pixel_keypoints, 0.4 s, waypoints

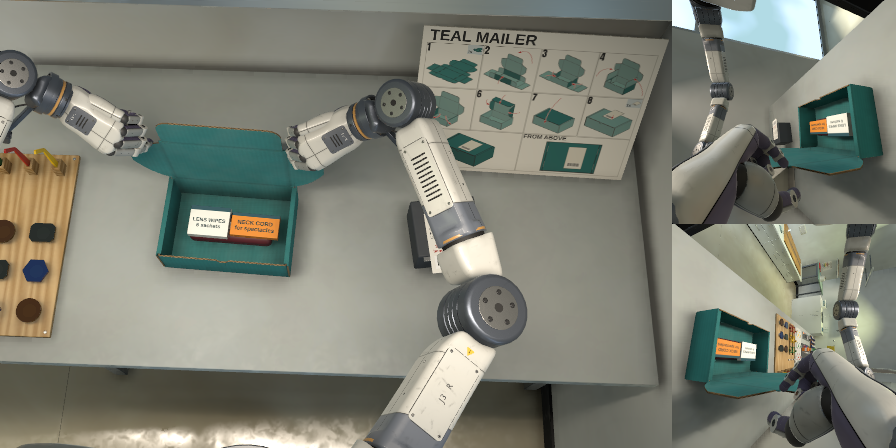R -53 -130 1260, -44 -17 88, -74 63 -25, 16, tips 15 25 124, 16 69 125, 6 44 74, -10 40 66, -22 39 60. L -330 -151 1268, 50 -10 86, -63 -73 28, 16, tips 15 -25 124, 15 -69 126, 6 -43 75, -10 -40 66, -22 -39 59. Base. Camera 2201, 0 -34 -94

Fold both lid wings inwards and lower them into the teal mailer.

R498417536475395532461412534t500504500i500497500m500500500r500500500l500500500 L255390535304376531313394533t500494500i500506500m500500500r500500500l501500499
